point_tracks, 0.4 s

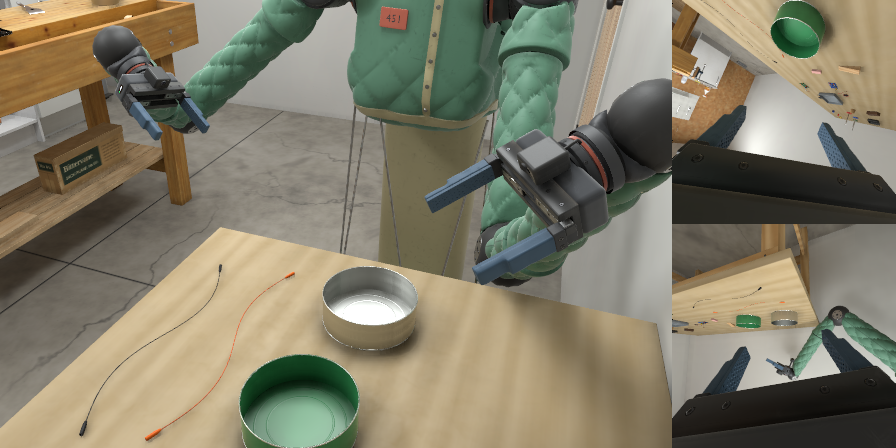R -281 -172 992, 62 75 -22, 57 -24 79, 98. L 123 8 539, -87 49 8, 28 62 -73, 98. Camera 546, 1 -86 -51
0: (142.5, 81.4, 1.019)
1: (151.8, 131.1, 0.946)
2: (203.7, 124.2, 1.039)
10: (571.1, 171.3, 0.529)
11: (489.5, 273.3, 0.496)
12: (435.2, 196.2, 0.582)

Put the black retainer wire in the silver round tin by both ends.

0: (152.4, 92.0, 1.003)
1: (159.0, 149.7, 0.943)
2: (210.8, 138.4, 1.022)
10: (492.9, 176.5, 0.532)
11: (410.7, 278.9, 0.496)
12: (378.8, 227.2, 0.595)
